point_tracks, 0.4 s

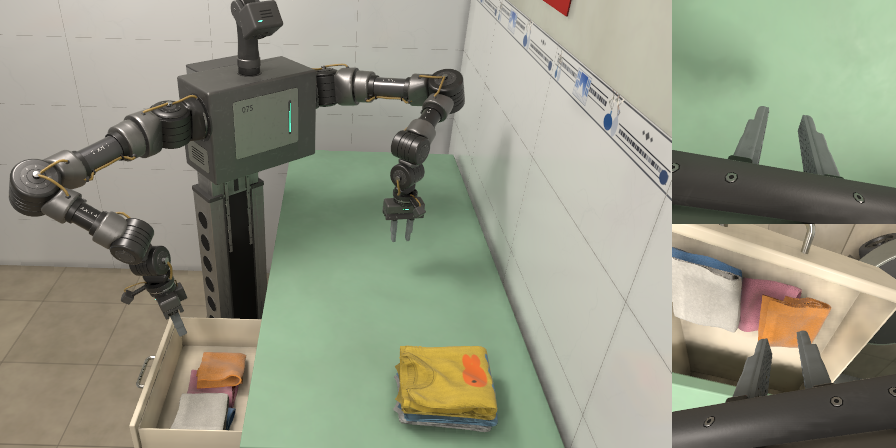R -397 262 1481, 20 84 50, -47 -37 80, 28. L 190 37 1713, -3 85 53, -99 6 -16, 32. Base. Camera 1838, 3 -85 -53
0: (162.1, 289.0, 1.421)
1: (181.2, 330.8, 1.462)
2: (176.5, 321.2, 1.500)
10: (403.4, 200.1, 1.650)
11: (391.0, 236.1, 1.709)
12: (408.2, 235.0, 1.717)
base: (0.000, 0.000, 0.000)

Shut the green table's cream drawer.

0: (141.0, 295.1, 1.401)
1: (167.6, 334.1, 1.444)
2: (158.5, 328.1, 1.477)
